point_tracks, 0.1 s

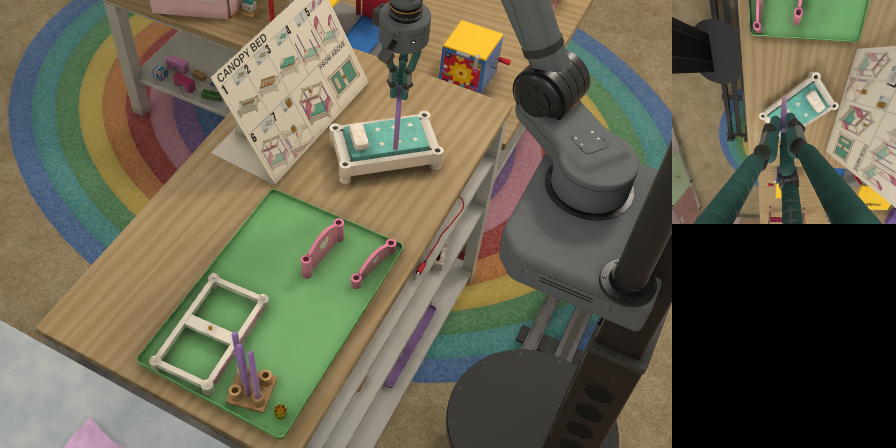R 134 -280 1773, 0 63 78, -96 22 -18, 10. Base. Camera 1496, -1 -62 -78
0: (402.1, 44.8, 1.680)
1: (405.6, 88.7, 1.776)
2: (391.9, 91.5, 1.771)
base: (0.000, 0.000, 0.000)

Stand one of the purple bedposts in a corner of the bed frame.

0: (412.3, 28.5, 1.708)
1: (412.8, 72.6, 1.804)
2: (404.1, 74.7, 1.800)
